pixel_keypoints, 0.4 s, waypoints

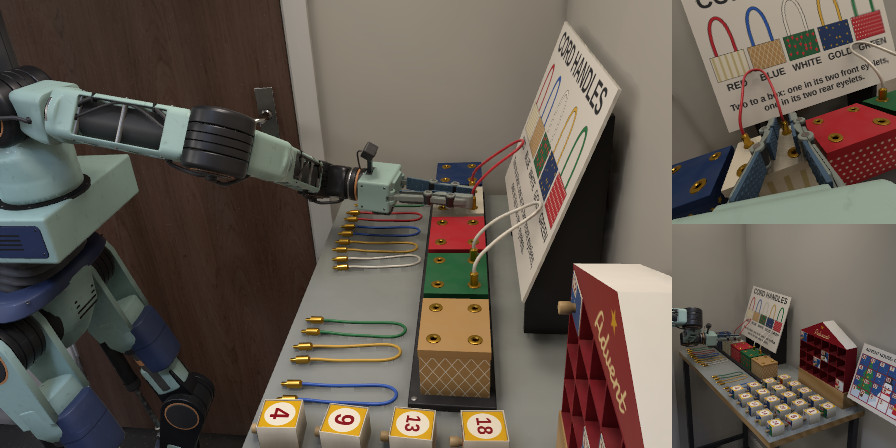R 226 -50 1093, 94 13 -30, -33 47 -82, 21. Base. Camera 584, -11 -89 -45

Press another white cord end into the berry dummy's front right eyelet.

R518403472580436511578452510 B500500500
